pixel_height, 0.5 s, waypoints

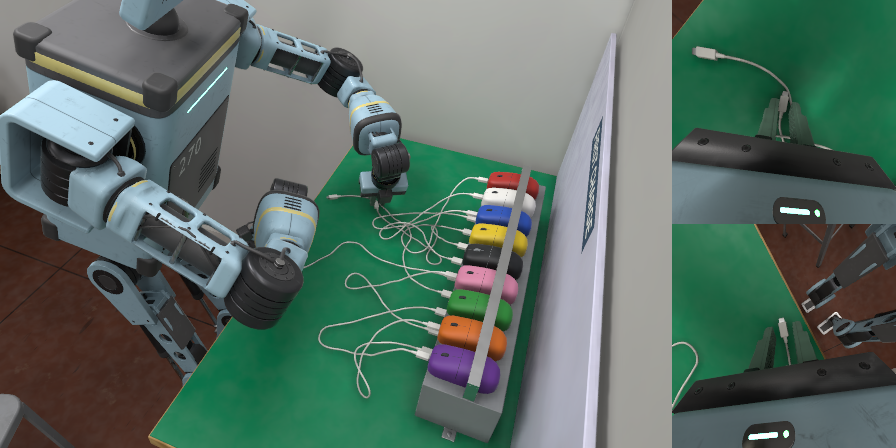R -134 882 771, -26 91 -32, -78 0 63, 25. L 132 891 1075, -4 91 41, 99 -1 12, 16. Base. Camera 917, 2 67 74, 100 -3 0

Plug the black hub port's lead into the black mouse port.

R262283035 L375201021 B500500500
